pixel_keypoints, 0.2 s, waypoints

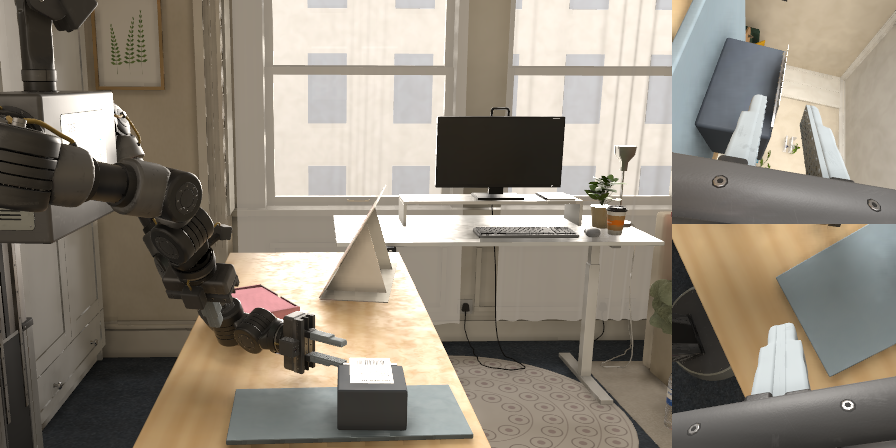R -209 164 1209, 12 73 68, 97 5 -23, 0. L 6 247 1343, 82 12 -56, 0 -98 -20, 30. Base. Camera 603, 0 -98 -20

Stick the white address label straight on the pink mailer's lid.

R361569500373639500386641499 L462676490 B500500500
